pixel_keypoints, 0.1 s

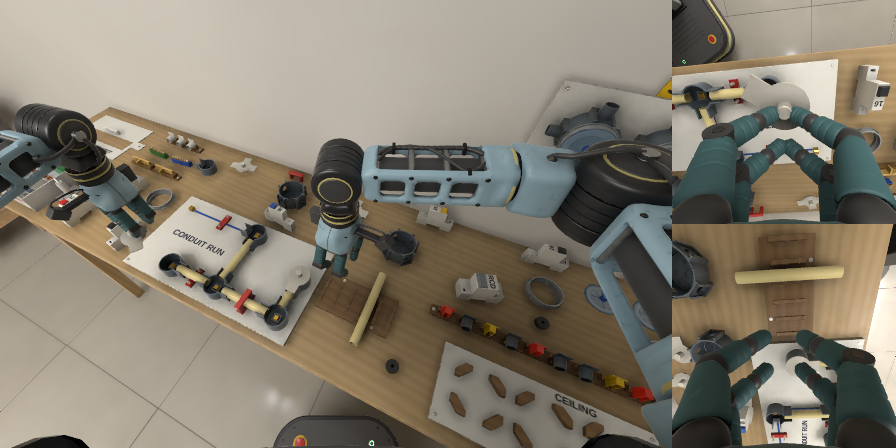R 8 67 553, 2 61 79, -48 70 -53, 22, tips 19 -19 131, 19 19 131, -19 19 131, -19 -19 131. L -407 0 593, 0 62 79, -85 -41 32, 7, tips 19 12 130, 19 -11 131, -19 -4 130, -19 6 130. Base. Head 0 52. Camera 1474, 0 -61 -79

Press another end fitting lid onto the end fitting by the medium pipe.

R555501448551547459540575452t500500500i500500500m500500500r500500500 L275446521304505512314506525t500482491i503531481m500528480r500474482
